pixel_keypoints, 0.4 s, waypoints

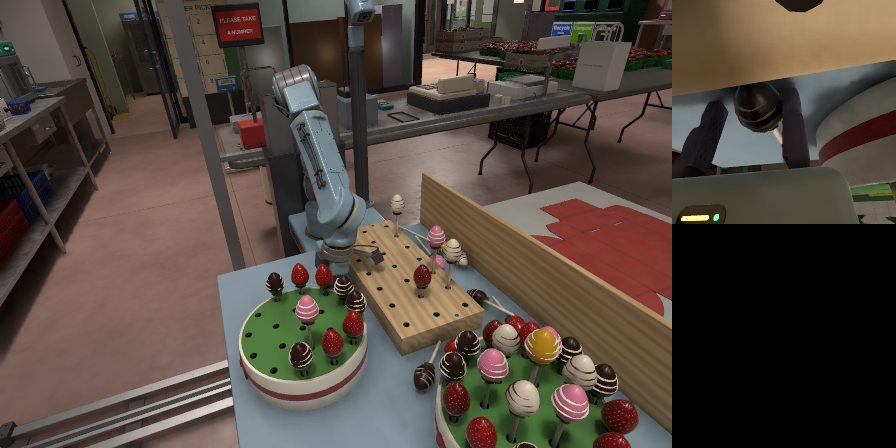R -7 146 831, -9 89 44, 37 44 -82, 52. Base. Camera 556, -7 -87 -50

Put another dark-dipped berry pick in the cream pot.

R501526500491585491500606509 B500500500
